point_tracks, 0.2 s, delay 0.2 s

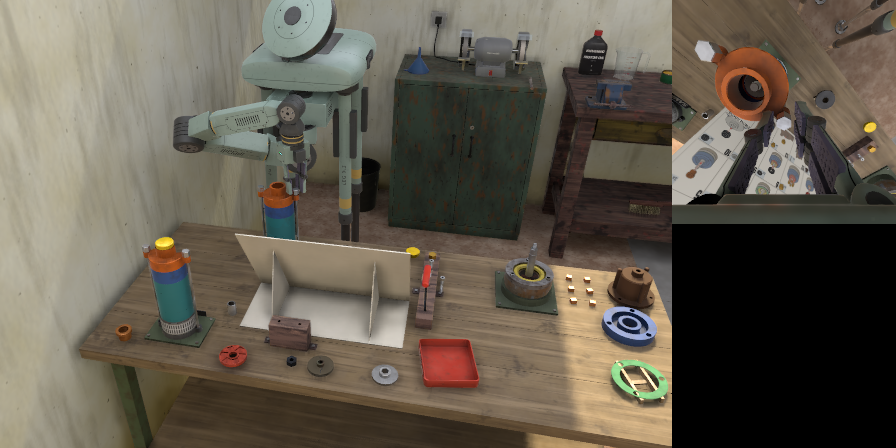R -124 -113 1785, 0 85 53, 84 -29 46, 27. Base. Camera 1142, 0 -85 -53
0: (292.3, 149.2, 1.721)
1: (287.1, 187.5, 1.774)
2: (300.6, 183.5, 1.796)
base: (0.000, 0.000, 0.000)

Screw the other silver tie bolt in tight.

0: (292.3, 149.2, 1.721)
1: (289.9, 186.7, 1.779)
2: (297.9, 184.3, 1.791)
